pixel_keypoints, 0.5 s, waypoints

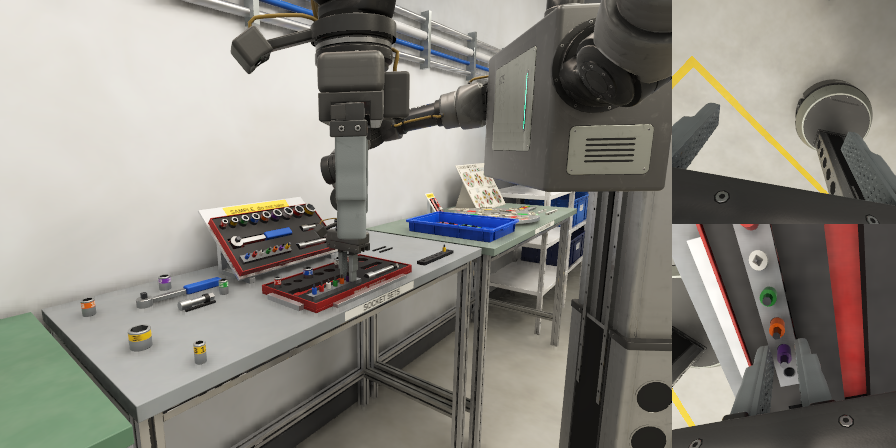R 32 136 1066, 2 98 19, -74 -11 67, 21. L 17 -12 355, 2 98 18, 9 -18 98, 110. Base. Camera 1255, -2 -98 -18

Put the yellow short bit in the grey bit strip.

R520482517527549515513545519 L516265500 B500500500
